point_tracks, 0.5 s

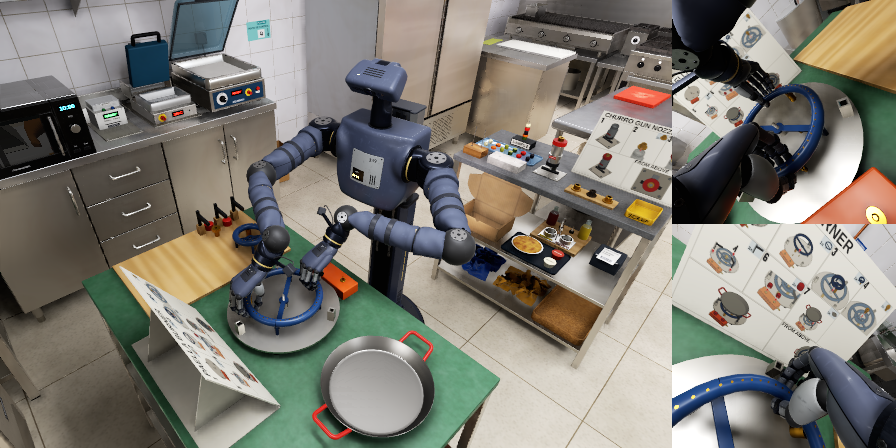R -238 239 1174, -2 81 58, -82 33 -48, 16, tips 15 29 124, 21 60 125, 4 60 125, -13 59 122, -28 57 110. L -69 167 1272, -2 81 58, 82 -32 48, 17, tips 15 -31 124, 22 -62 126, 4 -63 126, -12 -67 122, -27 -64 109. Base. Camera 1819, 2 -81 -59
0: (244.5, 277.3, 1.104)
1: (255.1, 306.5, 1.182)
2: (243.3, 312.0, 1.165)
3: (0.015, 0.029, 0.124)
4: (0.021, 0.060, 0.125)
5: (0.004, 0.060, 0.125)
6: (-0.013, 0.059, 0.122)
7: (-0.028, 0.057, 0.110)
10: (311.8, 247.5, 1.202)
11: (317.3, 276.3, 1.281)
12: (307.0, 281.0, 1.263)
13: (0.015, -0.031, 0.124)
14: (0.022, -0.062, 0.126)
15: (0.004, -0.063, 0.126)
16: (-0.012, -0.067, 0.122)
17: (-0.027, -0.064, 0.109)
base: (0.000, 0.000, 0.000)

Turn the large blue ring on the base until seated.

0: (243.7, 271.6, 1.092)
1: (252.0, 302.6, 1.167)
2: (244.9, 305.8, 1.157)
3: (0.017, 0.052, 0.117)
4: (0.020, 0.051, 0.121)
5: (0.005, 0.054, 0.122)
6: (-0.013, 0.054, 0.120)
10: (312.1, 241.9, 1.191)
11: (315.6, 272.2, 1.266)
12: (309.4, 275.0, 1.256)
13: (0.017, -0.050, 0.117)
14: (0.021, -0.049, 0.121)
15: (0.004, -0.056, 0.123)
16: (-0.012, -0.064, 0.121)
17: (-0.027, -0.062, 0.108)
